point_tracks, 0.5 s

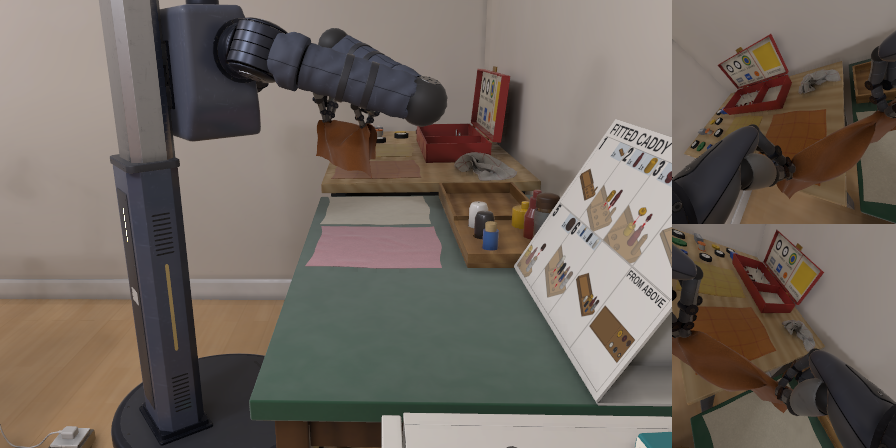R 66 -250 1494, -5 92 38, 84 -17 52, 0, tips 19 51 122, 18 64 124, 6 45 62, -10 43 56, -22 42 51. L -26 -294 1639, 11 97 20, -83 20 -52, 0, tips 13 -44 125, 22 -47 124, 6 -56 127, -10 -43 56, -22 -42 51. Base. Camera 1150, -3 -96 -29
0: (364.5, 74.5, 1.448)
1: (358.1, 123.5, 1.489)
2: (364.6, 122.9, 1.499)
3: (0.019, 0.051, 0.122)
4: (0.018, 0.064, 0.124)
5: (0.006, 0.045, 0.062)
6: (-0.010, 0.043, 0.056)
7: (-0.022, 0.042, 0.051)
10: (320.7, 71.5, 1.615)
11: (322.4, 116.6, 1.634)
12: (328.5, 115.9, 1.644)
13: (0.013, -0.044, 0.125)
14: (0.022, -0.047, 0.124)
15: (0.006, -0.056, 0.127)
16: (-0.010, -0.043, 0.056)
17: (-0.022, -0.042, 0.051)
base: (0.000, 0.000, 0.000)

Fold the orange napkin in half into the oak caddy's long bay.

0: (364.4, 74.4, 1.448)
1: (358.0, 123.5, 1.489)
2: (364.5, 122.8, 1.499)
3: (0.019, 0.069, 0.111)
4: (0.020, 0.043, 0.116)
5: (0.006, 0.046, 0.062)
6: (-0.010, 0.044, 0.056)
7: (-0.021, 0.041, 0.052)
10: (320.5, 71.4, 1.614)
11: (322.3, 116.6, 1.634)
12: (328.4, 115.8, 1.644)
13: (0.018, -0.069, 0.115)
14: (0.020, -0.037, 0.120)
15: (0.005, -0.042, 0.120)
17: (-0.021, -0.041, 0.051)
base: (0.000, 0.000, -0.301)
